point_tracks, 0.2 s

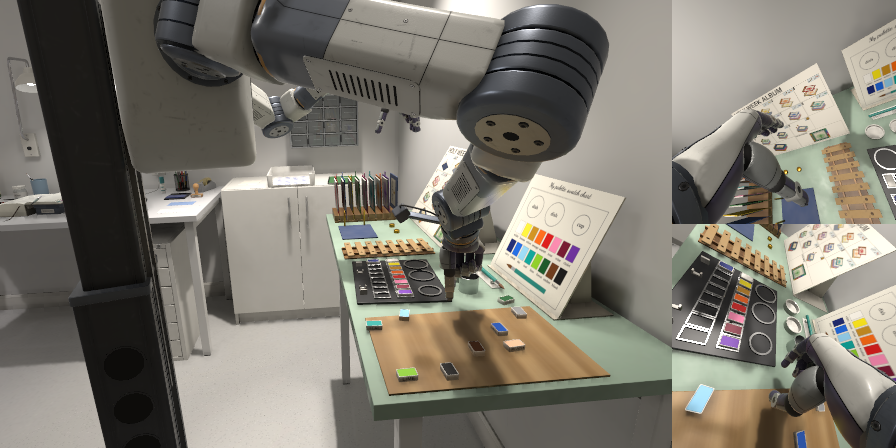R 232 127 787, 3 96 27, 37 -26 89, 25, tips 15 19 124, 15 75 126, 6 44 74, -10 40 66, -21 39 60. L 170 -263 1075, 3 96 28, -94 12 -32, 96, tips 15 12 123, 21 -106 124, 4 -106 125, -13 -107 122, -28 -104 102. Base. Camera 398, -3 -96 -28
0: (453.6, 228.9, 0.754)
1: (449.1, 290.8, 0.767)
2: (451.5, 281.7, 0.807)
3: (0.015, 0.019, 0.124)
4: (0.015, 0.075, 0.126)
5: (0.006, 0.044, 0.074)
6: (-0.010, 0.040, 0.066)
7: (-0.021, 0.039, 0.060)
10: (397.6, 81.0, 1.042)
11: (377.9, 128.3, 1.057)
12: (415.5, 126.5, 1.094)
13: (0.015, 0.012, 0.123)
14: (0.021, -0.106, 0.124)
15: (0.004, -0.106, 0.125)
16: (-0.013, -0.107, 0.122)
17: (-0.028, -0.104, 0.102)
base: (0.000, 0.000, 0.000)

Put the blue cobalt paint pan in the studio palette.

0: (467.7, 233.2, 0.727)
1: (464.1, 297.4, 0.739)
2: (462.5, 287.2, 0.781)
7: (-0.021, 0.039, 0.059)
10: (397.6, 81.1, 1.043)
11: (377.8, 128.4, 1.057)
12: (415.4, 126.5, 1.094)
